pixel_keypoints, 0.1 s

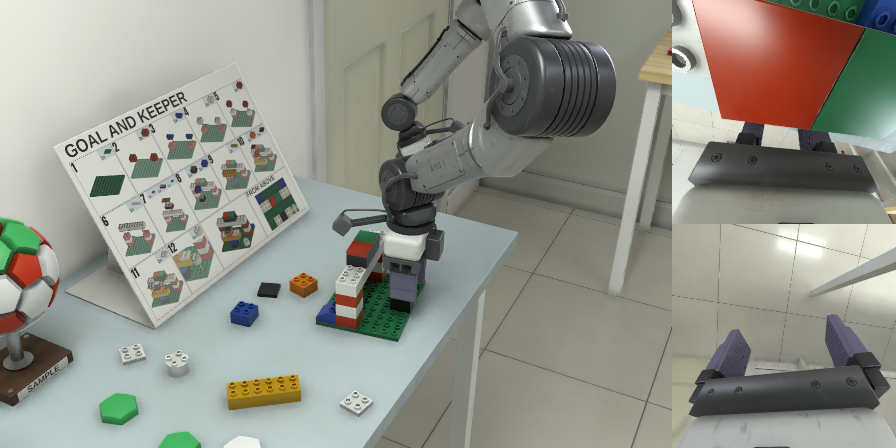R 212 -86 1756, 44 88 18, -20 29 -93, 94. L 108 89 1225, 1 87 50, 34 -47 81, 40. Base. Camera 1492, -1 -87 -50

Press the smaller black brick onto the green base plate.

R573365500 L573483500572581487569592514 B500500500
